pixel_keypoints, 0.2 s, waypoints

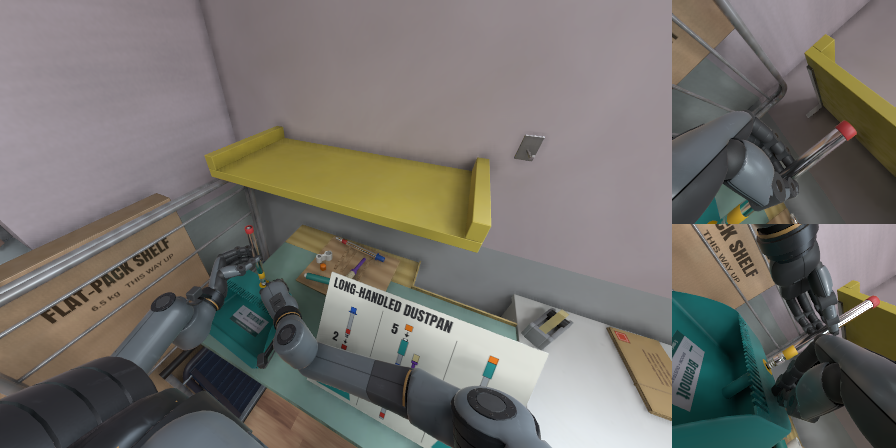R -170 210 690, -6 20 98, -57 -81 13, 0, tips 15 48 120, 24 52 125, 6 53 126, -13 47 121. L -231 85 656, 79 -37 48, 61 53 -59, 12, tips 16 -29 124, 24 -58 125, 6 -58 124, -13 -56 121. Head 29 38. Camera 1506, 0 -79 -61

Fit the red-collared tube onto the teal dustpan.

R434615517444612514441603514t503498501i499493497m500494497r500500500 L372574510418547515416541504t500483496i499510496m500503499r500504499
